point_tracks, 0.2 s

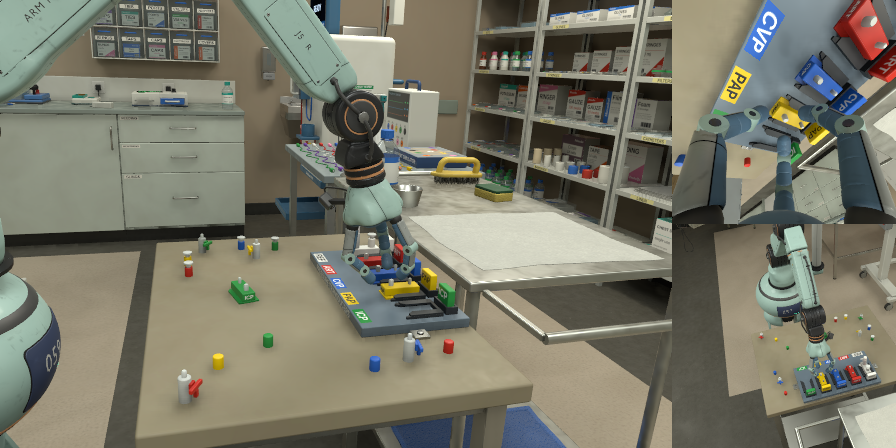R 79 72 882, 22 91 34, 90 -33 28, 39, tips 0 -28 146, 24 13 147, -24 14 146. Base. Camera 374, 4 -96 -28
0: (369.7, 198.2, 0.841)
1: (368.4, 274.6, 0.874)
2: (401.0, 261.7, 0.890)
3: (0.000, -0.028, 0.146)
4: (0.024, 0.013, 0.147)
5: (-0.024, 0.014, 0.146)
base: (0.000, 0.000, 0.000)

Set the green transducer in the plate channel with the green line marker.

0: (344.9, 195.1, 0.841)
1: (343.5, 273.9, 0.864)
2: (371.7, 258.6, 0.899)
3: (0.000, -0.030, 0.146)
4: (0.025, 0.014, 0.147)
5: (-0.025, 0.014, 0.146)
